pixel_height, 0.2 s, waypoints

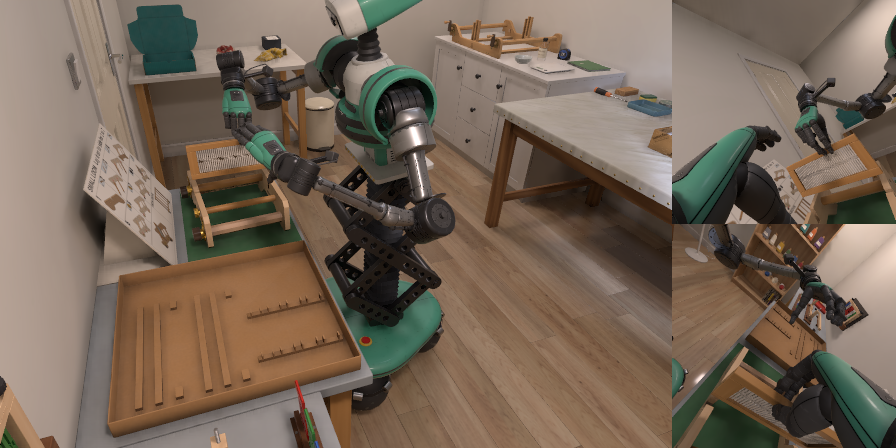R -258 515 1239, -4 100 -8, 30 -7 -95, 6, tips 14 34 124, 23 54 126, 4 55 125, -10 43 56, -22 42 51. L -191 481 1059, -47 60 65, 42 80 -44, 96, tips 15 19 119, 21 -112 120, 4 -113 121, -12 -114 118, -28 -111 97. Base. Camera 750, 0 54 84, 100 0 0

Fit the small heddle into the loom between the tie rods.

R244143222499501500494t507535483i496479490m500483490r500500500l501499501 L265156272486494489500t500501500i500500500m500500500r500500501l500501500 B500500500
